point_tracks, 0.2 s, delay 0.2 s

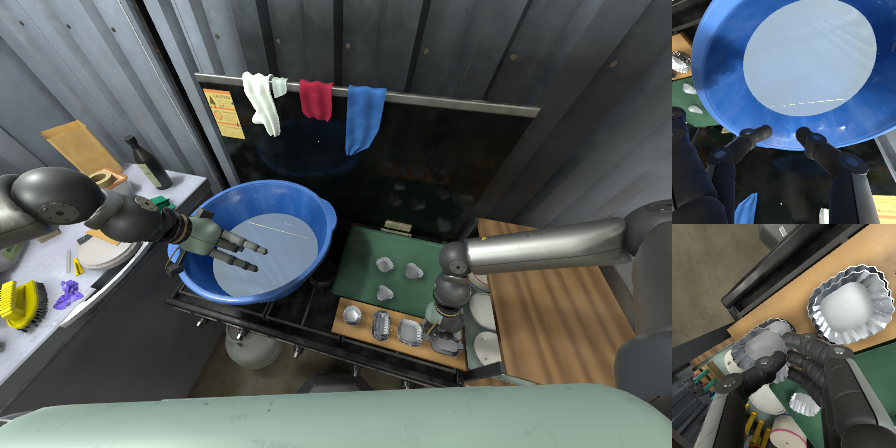R 310 324 665, 18 75 63, -70 -35 62, 0, tips 0 -6 142, 23 7 145, 0 9 146, -23 7 145. L -266 45 577, 26 23 94, -84 -42 34, 27, tips 0 23 145, 23 -102 129, 0 -21 146, -23 -103 129. Base. Head -2 50. Camera 1478, 0 -64 -77
0: (444.6, 311.9, 0.589)
1: (442.7, 334.4, 0.659)
2: (436.0, 330.0, 0.671)
3: (0.000, -0.006, 0.142)
4: (0.023, 0.007, 0.145)
5: (0.000, 0.009, 0.146)
6: (-0.023, 0.007, 0.145)
10: (191.4, 231.4, 0.465)
11: (225.6, 236.3, 0.585)
12: (238.0, 244.5, 0.569)
13: (0.000, 0.023, 0.145)
14: (0.023, -0.102, 0.129)
15: (0.000, -0.021, 0.146)
16: (-0.023, -0.103, 0.129)
base: (0.000, 0.000, 0.000)
head: (-0.033, 0.874)

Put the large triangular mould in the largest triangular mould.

0: (444.0, 314.5, 0.597)
1: (441.3, 335.7, 0.669)
2: (434.7, 331.2, 0.681)
3: (0.000, -0.001, 0.140)
4: (0.023, 0.005, 0.144)
5: (0.000, 0.002, 0.143)
6: (-0.023, 0.004, 0.144)
10: (191.5, 231.1, 0.466)
11: (225.6, 236.1, 0.586)
12: (238.0, 244.3, 0.570)
14: (0.023, -0.103, 0.129)
15: (0.000, -0.022, 0.146)
